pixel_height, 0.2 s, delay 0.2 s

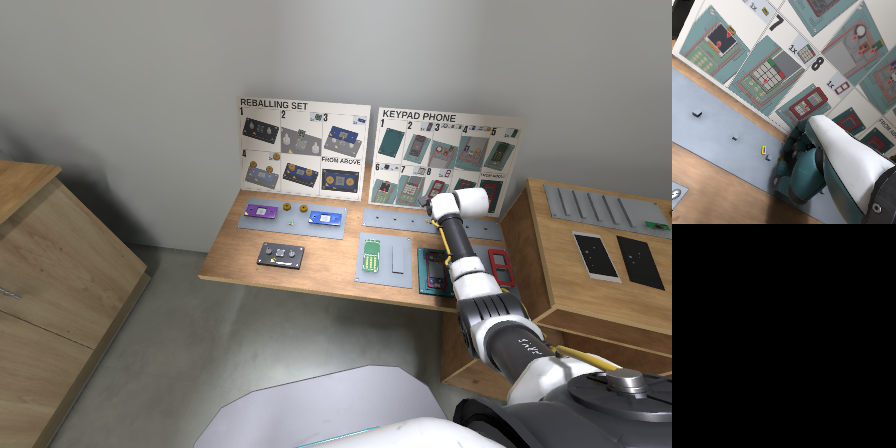R 321 698 571, 0 100 0, 14 0 99, 7, tips 17 31 106, 18 63 108, 6 43 74, -10 41 66, -22 39 59. Base. Camera 701, 0 78 63, 100 0 0

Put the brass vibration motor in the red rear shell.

R437220005500500500499t500500500i500500500m500500500r500500500l501500500 B500500500
